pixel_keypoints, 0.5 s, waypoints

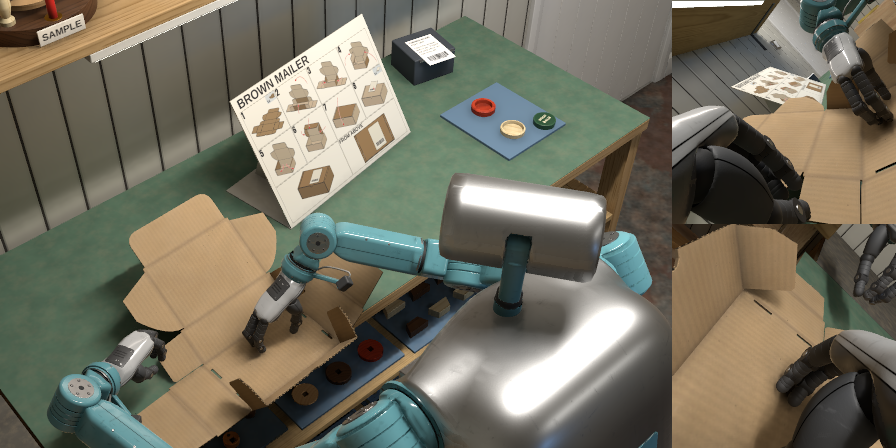R -109 210 1802, 1 71 70, -83 39 -40, 55, tips 15 12 124, 21 84 125, 4 81 125. L -315 241 1676, 20 30 93, -32 92 -23, 9, tips 15 -35 124, 21 -59 125, 4 -59 125. Base. Camera 2197, -1 -72 -69

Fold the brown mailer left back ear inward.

R440611508459661507428686509t501500500i500498500m500500501 L276686543300715541306689541t500500500i500499501 B500500500
